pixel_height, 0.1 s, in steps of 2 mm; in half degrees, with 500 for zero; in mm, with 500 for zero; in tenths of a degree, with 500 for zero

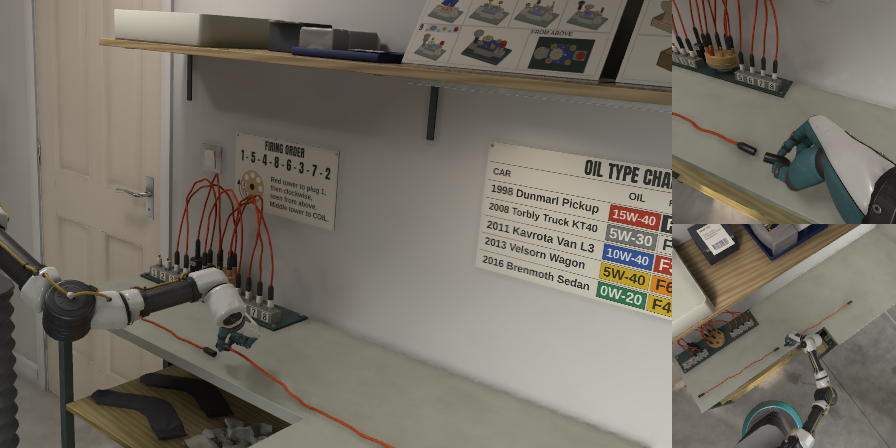R -214 738 1649, -36 87 33, 62 -4 79, 4, tips 16 33 124, 17 58 126, 6 45 63, -10 43 57, -22 41 51. Base. Camera 1595, 2 25 97, 100 -6 0

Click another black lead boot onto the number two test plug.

R223332441494493482497t503517495i502483494m500500499r500500500l500500500 B500500500
